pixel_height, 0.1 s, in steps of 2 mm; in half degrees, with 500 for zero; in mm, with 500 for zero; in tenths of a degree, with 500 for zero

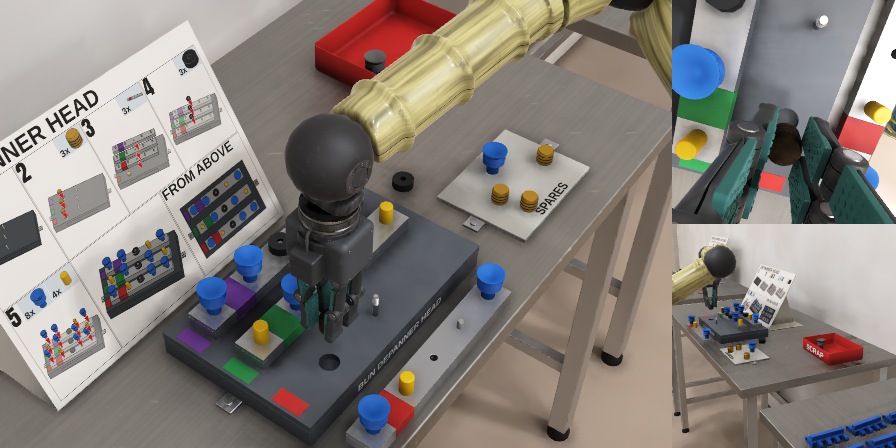R -8 897 771, 0 100 0, 80 1 -60, 20. Base. Camera 1871, 0 70 71, 100 0 0

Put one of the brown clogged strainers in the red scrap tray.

R335269498500500500490 B500500500
